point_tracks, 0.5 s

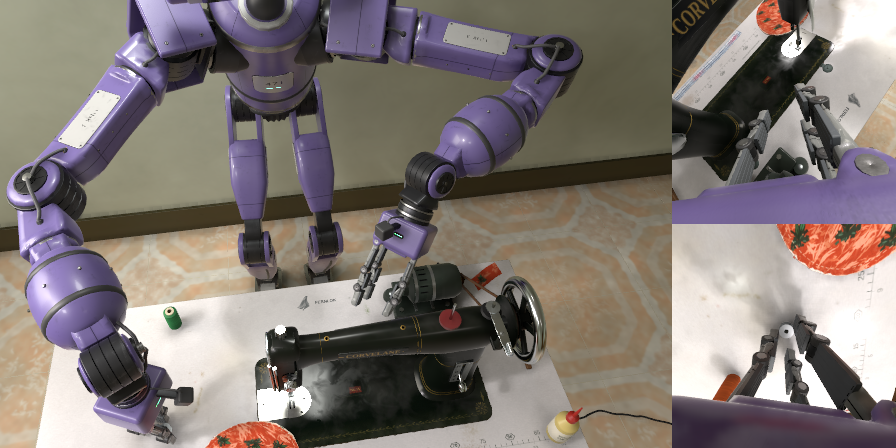R -312 349 945, 0 62 78, -26 75 -60, 16. L 77 138 1007, -36 90 25, -84 -43 35, 42. Camera 1742, 0 -62 -78
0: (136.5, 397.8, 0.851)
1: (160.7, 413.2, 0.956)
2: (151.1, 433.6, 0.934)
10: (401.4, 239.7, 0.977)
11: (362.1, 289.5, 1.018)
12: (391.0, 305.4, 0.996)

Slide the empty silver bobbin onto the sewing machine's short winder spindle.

0: (137.4, 386.3, 0.845)
1: (163.4, 405.9, 0.947)
2: (156.0, 421.5, 0.930)
10: (401.5, 239.7, 0.977)
11: (362.2, 289.5, 1.018)
12: (391.1, 305.4, 0.996)
